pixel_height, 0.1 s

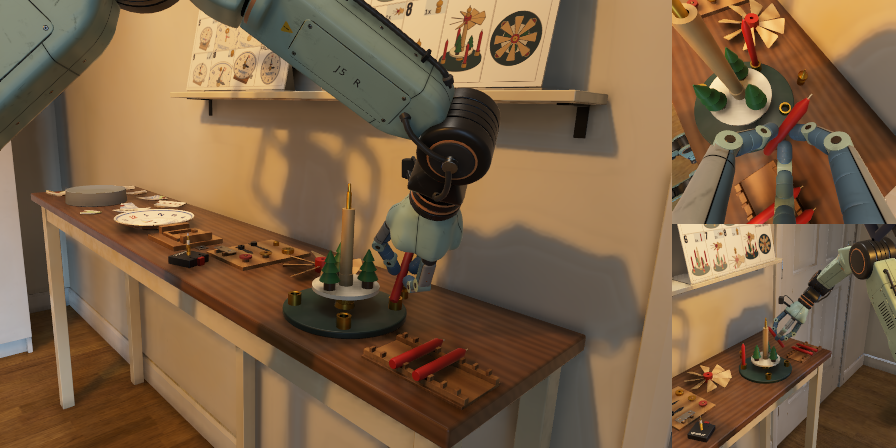R 107 214 667, -7 77 63, 94 27 -22, 13, tips 0 -16 147, 12 8 146, -11 8 145. Base. Camera 305, 1 22 98, 100 -4 0

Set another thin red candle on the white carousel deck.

R405263095524491490487t500506497i498495498m500496499 B500500500
